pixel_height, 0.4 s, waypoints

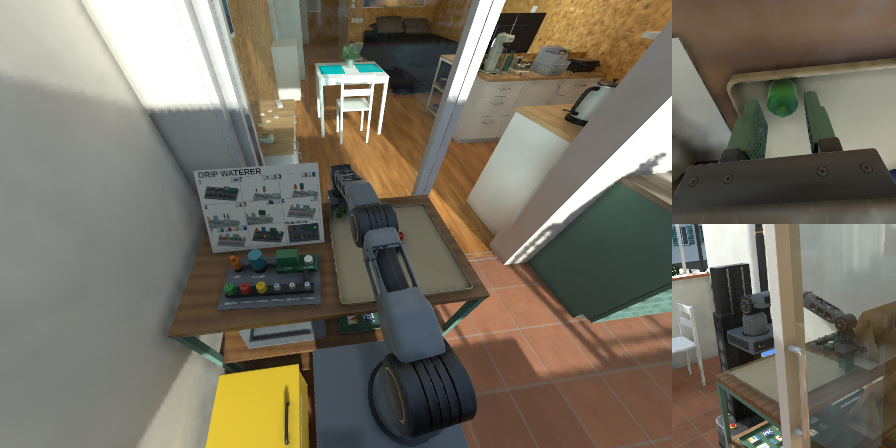R 18 654 681, 0 100 1, 98 0 21, 40. Base. Head -7 47. Camera 693, 0 73 68, 100 0 0

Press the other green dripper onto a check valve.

R339213028500500500500 B500500500
